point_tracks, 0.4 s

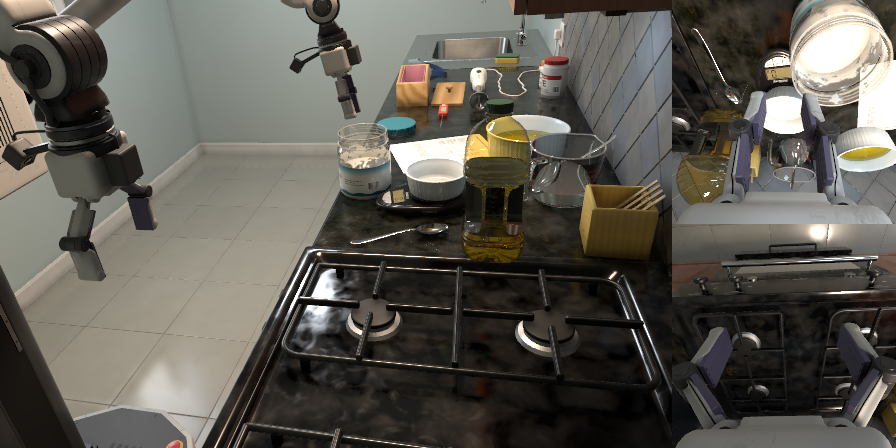R -245 32 606, 9 87 48, 22 -49 84, 96. L 34 -252 1156, 28 88 38, 25 -45 86, 34. Camera 567, -9 -87 -48
0: (88.9, 153.4, 0.548)
1: (90.5, 280.5, 0.557)
2: (147.9, 226.1, 0.655)
10: (335.3, 53.2, 1.111)
11: (353.3, 105.1, 1.179)
12: (347.9, 111.4, 1.133)

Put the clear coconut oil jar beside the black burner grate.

0: (89.1, 153.0, 0.548)
1: (90.8, 280.0, 0.557)
2: (148.1, 225.8, 0.655)
10: (343.3, 56.1, 1.199)
11: (364.6, 102.0, 1.266)
12: (360.3, 108.5, 1.220)
